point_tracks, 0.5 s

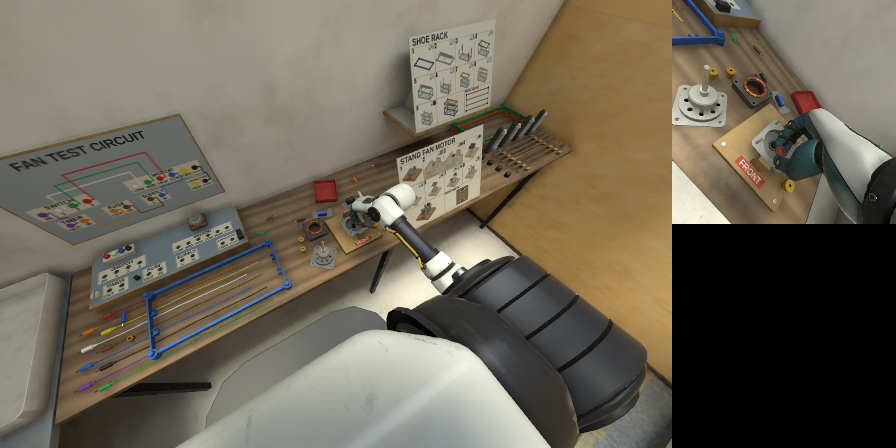R 87 -5 810, 1 58 82, -73 -56 40, 11, tips 15 34 124, 24 60 125, 6 60 125, -9 40 59, -21 39 53. Base. Head -29 55. Camera 1553, 0 -57 -82
0: (362.0, 199.8, 0.712)
1: (362.6, 224.1, 0.804)
2: (355.9, 219.3, 0.816)
3: (0.015, 0.034, 0.124)
4: (0.024, 0.060, 0.125)
5: (0.006, 0.060, 0.125)
6: (-0.009, 0.040, 0.059)
7: (-0.021, 0.039, 0.053)
base: (0.000, 0.000, 0.000)
head: (-0.507, 0.958)

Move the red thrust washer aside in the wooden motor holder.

0: (365.1, 208.7, 0.720)
1: (364.0, 231.1, 0.813)
2: (359.7, 228.0, 0.822)
3: (0.016, 0.043, 0.121)
4: (0.023, 0.056, 0.124)
5: (0.006, 0.056, 0.124)
6: (-0.010, 0.041, 0.057)
7: (-0.021, 0.040, 0.052)
